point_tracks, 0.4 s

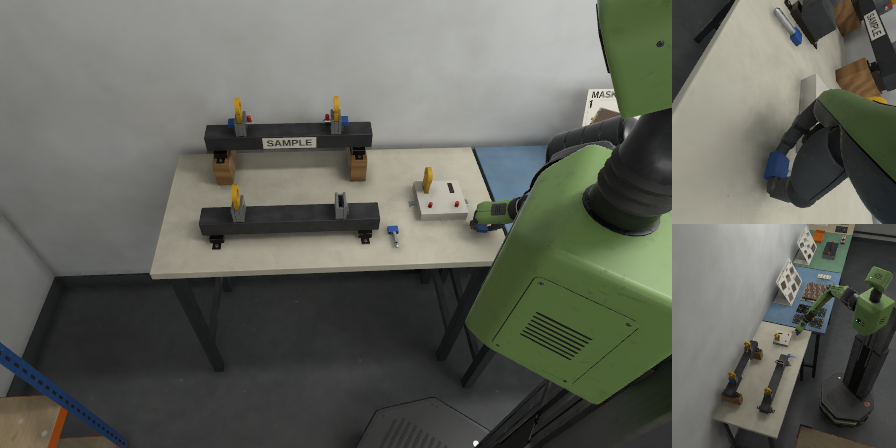R 426 9 1287, 8 31 95, -97 -19 15, 12, tips 15 27 124, 19 66 126, 6 43 67, -10 40 59. Base. Camera 1006, 2 -64 -77
0: (492.1, 212.1, 1.174)
1: (487.3, 227.0, 1.285)
2: (476.0, 224.9, 1.289)
3: (0.015, 0.027, 0.124)
4: (0.019, 0.066, 0.126)
5: (0.006, 0.043, 0.067)
6: (-0.010, 0.040, 0.059)
base: (0.000, 0.000, 0.000)

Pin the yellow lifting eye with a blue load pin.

0: (483.6, 198.8, 1.157)
1: (482.7, 218.7, 1.261)
2: (475.6, 217.0, 1.267)
3: (0.017, 0.041, 0.121)
4: (0.017, 0.051, 0.121)
5: (0.006, 0.044, 0.063)
6: (-0.010, 0.043, 0.056)
base: (0.000, 0.000, 0.001)
